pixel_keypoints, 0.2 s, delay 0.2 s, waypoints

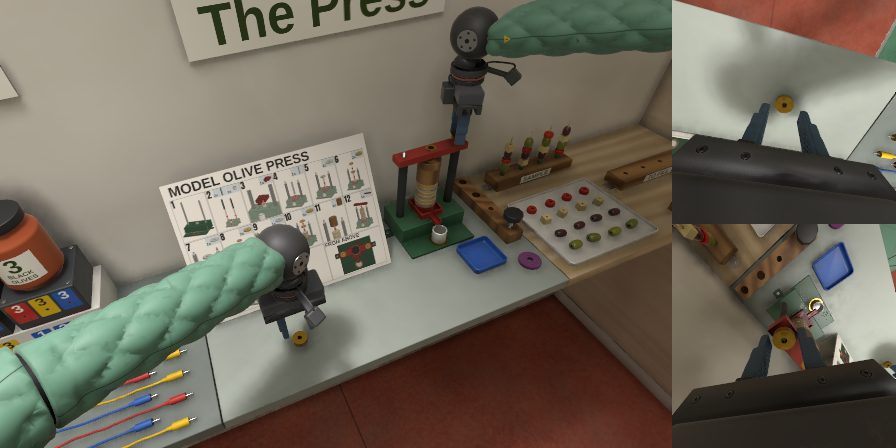R 265 -197 893, 5 73 69, -2 69 -73, 37. L -73 195 778, 6 72 69, -93 29 -23, 40. Base. Camera 725, -6 -72 -69

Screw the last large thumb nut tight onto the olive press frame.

R629284501611356498629372503 L452594500446659500476643500 B500500500
